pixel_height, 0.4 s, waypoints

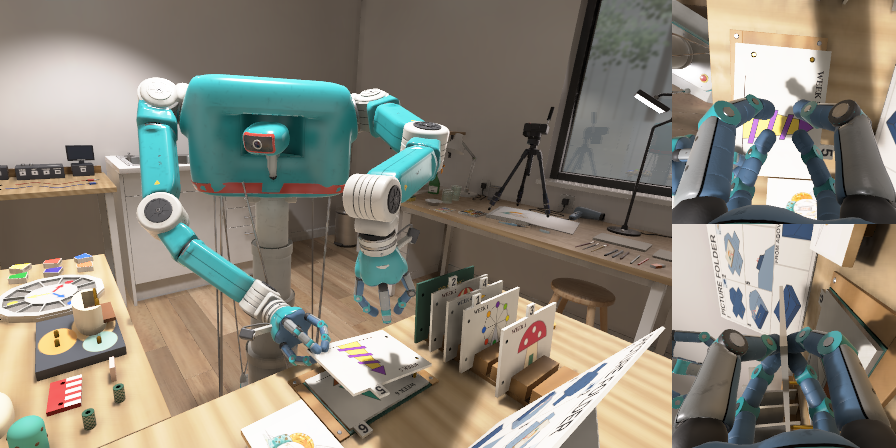R -9 406 560, 64 4 -76, 46 77 43, 5, tips 0 -9 120, 9 0 120, 0 10 120, -9 0 120. L 103 322 574, 20 96 18, 98 -19 -7, 25, tips 0 20 123, 20 0 123, 0 -19 123, -20 0 123. Base. Camera 477, 1 29 96, 100 -5 0

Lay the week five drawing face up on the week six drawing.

R318356061500499500495t500513491i475502481m499473479r526502480 L385308155500500500501t500500500i500500500m500500500r500500500 B500500500
